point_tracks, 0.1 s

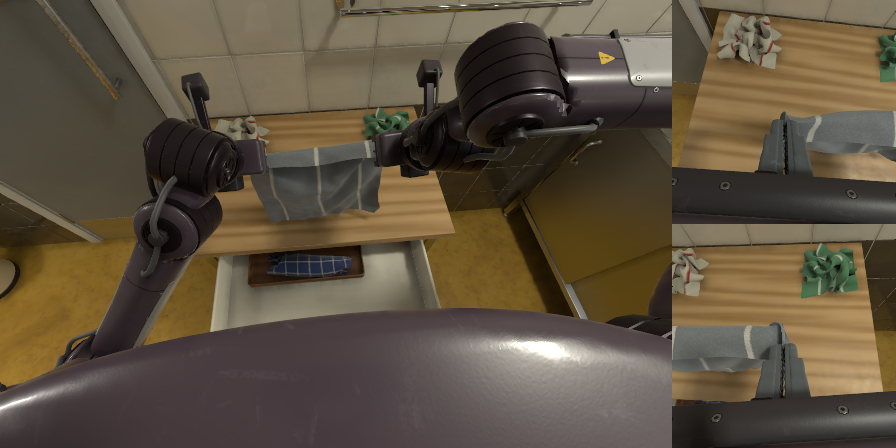R 101 -138 506, -14 -22 96, 98 -17 11, 2. L -165 -114 495, -7 -22 97, 99 -9 5, 2. Base. Camera 786, 0 -47 -88
0: (418.8, 144.1, 0.391)
1: (384.5, 148.3, 0.505)
2: (396.0, 146.7, 0.508)
10: (219.4, 158.6, 0.378)
11: (248.3, 158.6, 0.495)
12: (235.9, 159.5, 0.494)
base: (0.000, 0.000, 0.000)

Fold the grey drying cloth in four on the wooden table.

0: (414.2, 138.4, 0.408)
1: (381.7, 146.1, 0.523)
2: (393.4, 144.5, 0.526)
10: (223.6, 153.2, 0.396)
11: (250.9, 156.2, 0.514)
12: (238.4, 157.2, 0.513)
